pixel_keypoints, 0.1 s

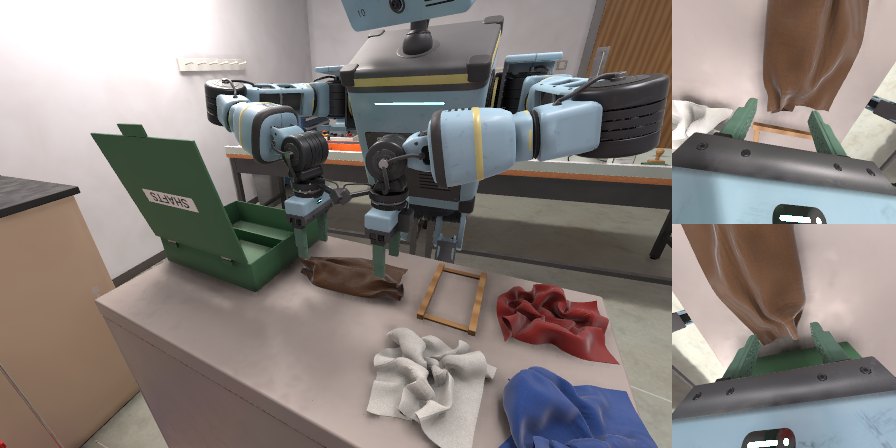R -50 44 688, 5 90 44, -48 40 -78, 71. L 102 72 615, 5 90 44, 48 -41 77, 72. Base. Camera 420, -5 -90 -44

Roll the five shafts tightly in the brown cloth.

R484455497498515502476545492 L541468529549531530531566523
